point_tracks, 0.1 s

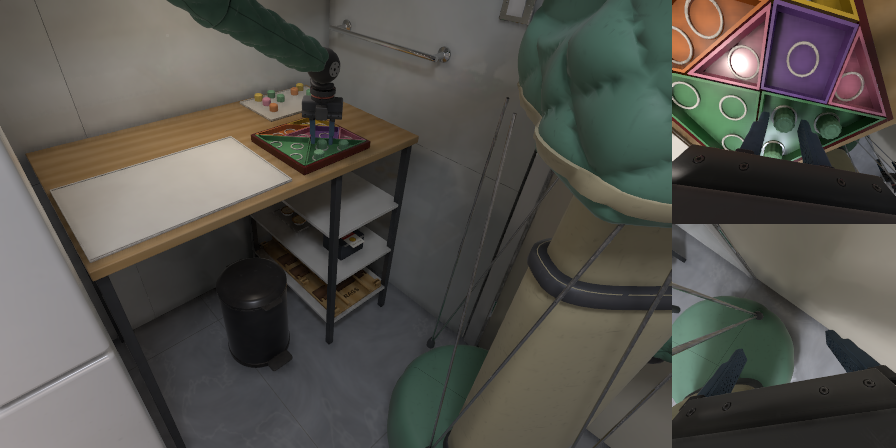R 727 382 1108, -4 48 88, 100 5 2, 110. L -41 -247 1147, -4 79 62, 100 6 -1, 40. Base. Camera 1405, 4 -79 -62
0: (621.8, 350.3, 1.003)
1: (570.0, 357.5, 1.107)
2: (615.4, 359.3, 1.110)
10: (321.7, 98.1, 1.073)
11: (331.3, 139.1, 1.146)
12: (310.7, 137.9, 1.147)
base: (0.000, 0.000, 0.000)

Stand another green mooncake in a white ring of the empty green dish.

0: (621.8, 350.3, 1.003)
1: (570.0, 357.5, 1.107)
2: (615.4, 359.3, 1.109)
10: (321.8, 91.6, 1.063)
11: (331.5, 133.4, 1.137)
12: (310.6, 132.2, 1.138)
